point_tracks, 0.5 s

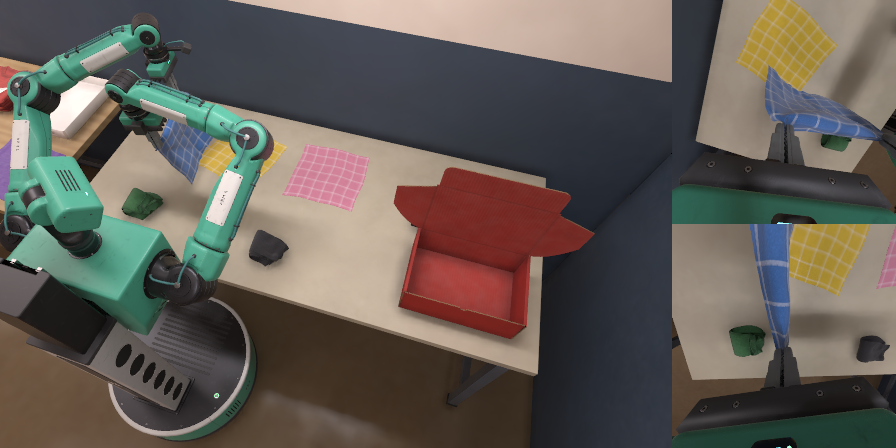R -545 -245 1263, 6 56 83, 99 4 -10, 2. L -521 -430 1338, 6 55 83, -10 83 -54, 2. Base. Camera 2019, 1 -54 -84
0: (138.5, 112.0, 1.164)
1: (153.0, 142.6, 1.264)
2: (159.8, 142.7, 1.262)
10: (158.2, 57.0, 1.238)
11: (172.5, 92.1, 1.332)
12: (174.7, 87.6, 1.344)
base: (0.000, 0.000, 0.000)

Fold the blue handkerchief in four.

0: (142.2, 99.0, 1.197)
1: (160.6, 128.9, 1.299)
2: (167.6, 126.5, 1.299)
10: (139.2, 46.6, 1.268)
11: (160.3, 80.1, 1.364)
12: (160.1, 75.4, 1.377)
